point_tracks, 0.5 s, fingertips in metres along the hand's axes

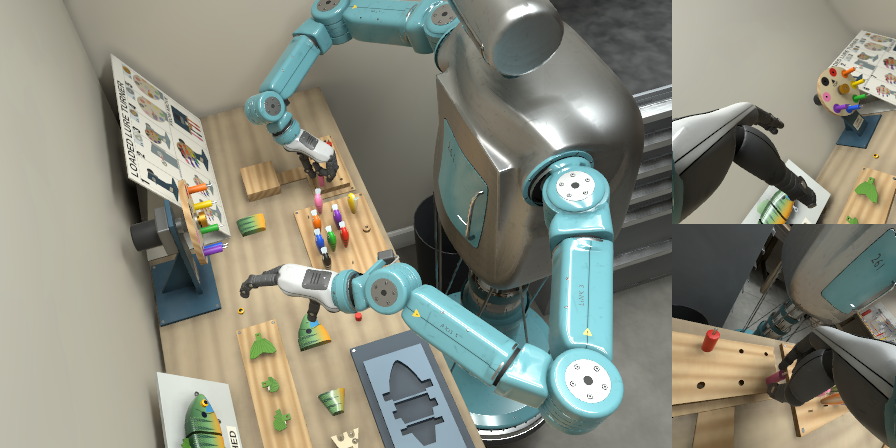R -35 -113 1545, 8 62 78, 93 24 -28, 14, tips 15 27 124, 16 67 125, 6 44 74. L -90 128 1084, -44 48 76, 87 44 23, 96, tips 15 12 123, 21 -106 124, 4 -106 125. Base. Camera 1182, -8 -62 -78
0: (314.7, 137.7, 1.452)
1: (313.2, 173.2, 1.550)
2: (326.5, 176.3, 1.541)
3 thumb: (0.015, 0.027, 0.124)
4 index: (0.016, 0.067, 0.125)
5 middle: (0.006, 0.044, 0.074)
10: (309.9, 270.0, 0.992)
11: (311.2, 315.1, 1.097)
12: (248.3, 286.2, 1.071)
13 thumb: (0.015, 0.012, 0.123)
14 index: (0.021, -0.106, 0.124)
15 middle: (0.004, -0.106, 0.125)
base: (0.000, 0.000, 0.000)

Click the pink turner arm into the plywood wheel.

0: (314.7, 137.7, 1.452)
1: (314.8, 173.6, 1.549)
2: (324.6, 175.9, 1.542)
3 thumb: (0.015, 0.033, 0.124)
4 index: (0.016, 0.060, 0.125)
